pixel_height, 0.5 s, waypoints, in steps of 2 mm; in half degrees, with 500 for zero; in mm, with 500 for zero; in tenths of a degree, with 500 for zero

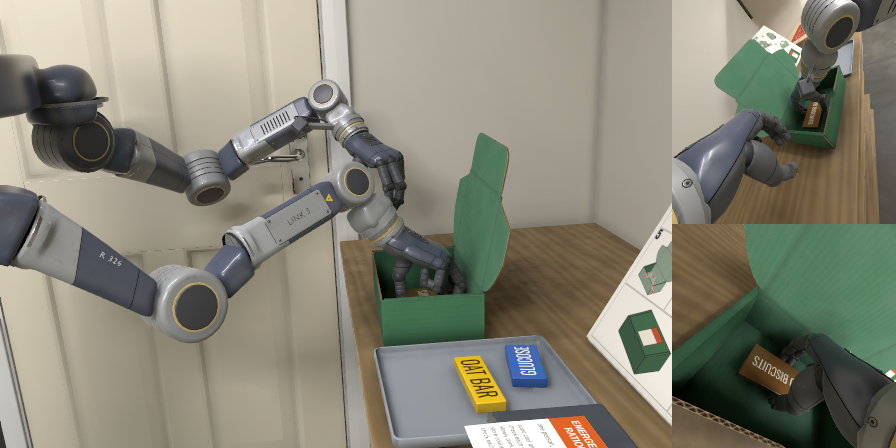R 124 409 956, 4 100 0, 100 -4 1, 50, tips 14 13 124, 23 77 125, 6 78 125, -10 43 56, -22 42 51. L 65 285 1129, 12 98 -14, -64 18 75, 34, tips 15 -22 124, 24 -72 125, 7 -71 125, -10 -40 67, -21 -39 59. Base. Camera 1247, -2 27 96, 100 6 0

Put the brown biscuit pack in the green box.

R427302419500499500517t500491500i500511500m500511500r500499502l501500500 L380204481500500500499t499500500i500500500m500499500r500500501l500499500 B500500500
